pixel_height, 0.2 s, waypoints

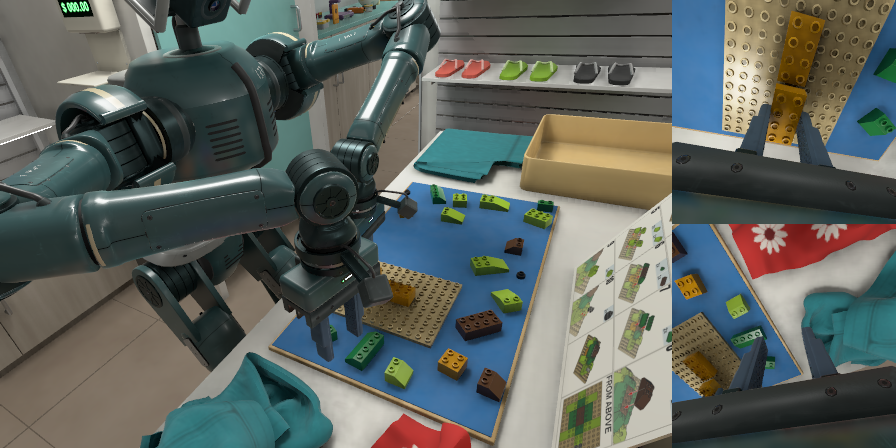R -31 400 374, 1 100 0, -70 0 -71, 41. L 3 480 613, 0 100 0, -52 0 -86, 30. Base. Camera 543, -5 53 85, 100 9 0

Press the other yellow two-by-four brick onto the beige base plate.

L361268058500500500470 B500500500
